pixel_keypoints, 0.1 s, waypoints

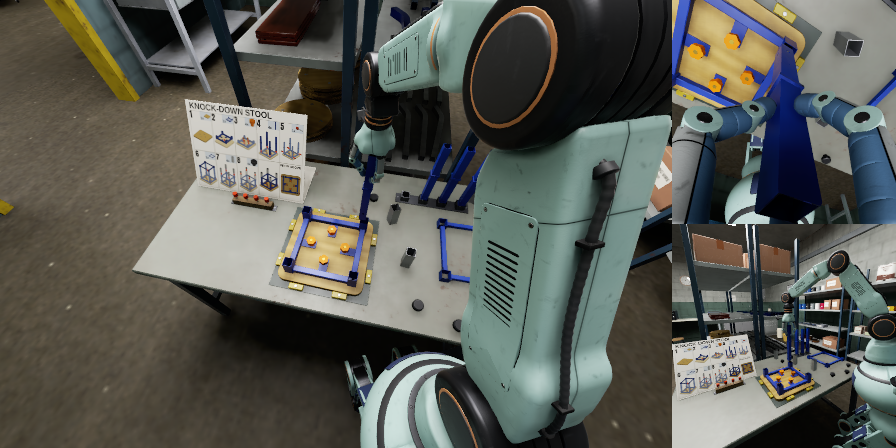R 91 -138 673, -1 57 82, 98 18 -11, 20, tips 0 -15 146, 16 8 147, -17 9 146. Base. Camera 783, 0 -55 -84

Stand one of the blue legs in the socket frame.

R539369508528424505538426508t500510495i482493491m518493491 B501499500
